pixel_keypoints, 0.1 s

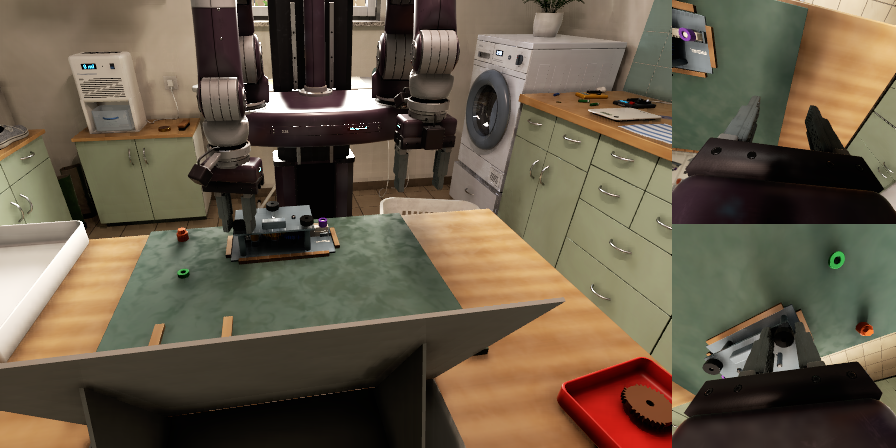R -178 0 728, 0 87 50, -99 -6 9, 32. L 155 -78 740, -1 87 49, 99 -7 15, 65. Base. Camera 444, 1 -87 -49

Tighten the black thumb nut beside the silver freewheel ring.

R395406499414500500393497499 B500500500
